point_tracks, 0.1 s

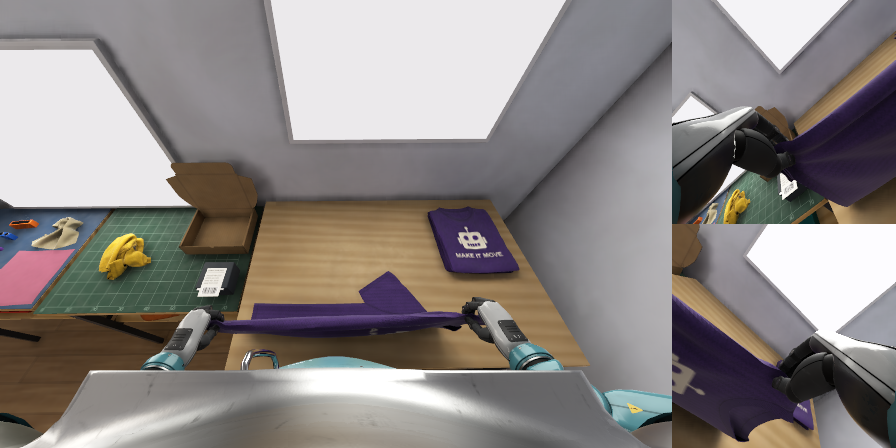R 314 221 529, 0 31 95, -2 -95 31, 0, tips 16 43 122, 20 58 125, 4 57 125. L -285 241 536, 0 32 95, 1 95 -32, 0, tips 15 -43 123, 21 -56 126, 3 -53 124. Base. Head 0 52. Camera 850, 0 -62 -79
0: (505.0, 322.2, 0.415)
1: (469.0, 321.4, 0.525)
2: (467.3, 312.3, 0.532)
3: (0.016, 0.043, 0.122)
4: (0.020, 0.058, 0.125)
5: (0.004, 0.057, 0.125)
10: (184.1, 330.6, 0.422)
11: (215.4, 328.2, 0.533)
12: (216.7, 319.0, 0.539)
13: (0.015, -0.043, 0.123)
14: (0.021, -0.056, 0.126)
15: (0.003, -0.053, 0.124)
base: (0.000, 0.000, 0.000)
head: (0.000, 0.908)

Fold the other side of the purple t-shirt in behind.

0: (499.6, 309.4, 0.428)
1: (466.6, 315.0, 0.535)
2: (464.7, 306.1, 0.543)
3: (0.020, 0.074, 0.104)
4: (0.020, 0.031, 0.112)
5: (0.005, 0.044, 0.119)
10: (188.1, 319.3, 0.433)
11: (217.1, 323.0, 0.540)
12: (218.7, 314.1, 0.548)
13: (0.020, -0.077, 0.103)
14: (0.019, -0.029, 0.112)
15: (0.005, -0.042, 0.118)
